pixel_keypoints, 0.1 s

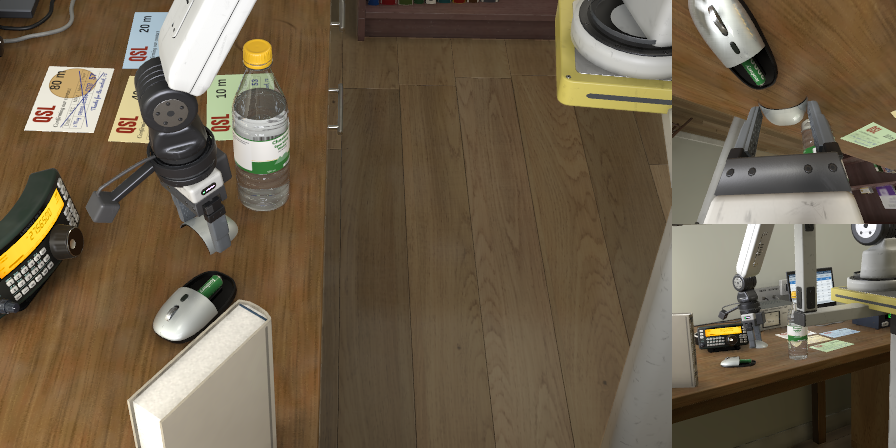R -144 1 1217, 10 66 74, -66 -51 55, 53. Camera 907, 1 -73 -69

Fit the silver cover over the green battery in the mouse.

R354398496397535501352494494
